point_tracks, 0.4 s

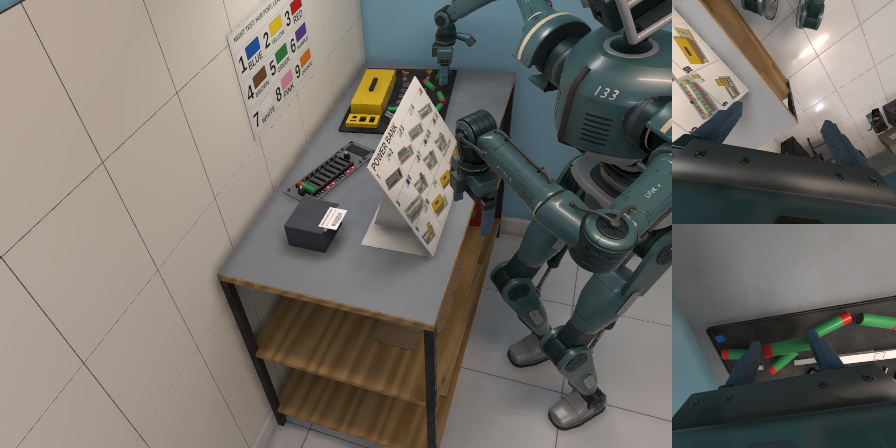R 379 -515 1933, 12 72 69, -22 69 -69, 64. L 289 -26 1186, 13 72 68, 31 62 -72, 110. Base. Camera 1044, -13 -72 -68
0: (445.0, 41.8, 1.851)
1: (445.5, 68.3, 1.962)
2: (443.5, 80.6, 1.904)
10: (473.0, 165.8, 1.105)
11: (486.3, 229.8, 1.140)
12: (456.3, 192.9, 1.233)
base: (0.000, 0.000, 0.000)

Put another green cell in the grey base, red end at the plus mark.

0: (423.4, 35.9, 1.795)
1: (424.2, 64.0, 1.905)
2: (423.6, 75.6, 1.850)
10: (472.9, 165.9, 1.105)
11: (486.2, 229.9, 1.140)
12: (456.2, 193.0, 1.233)
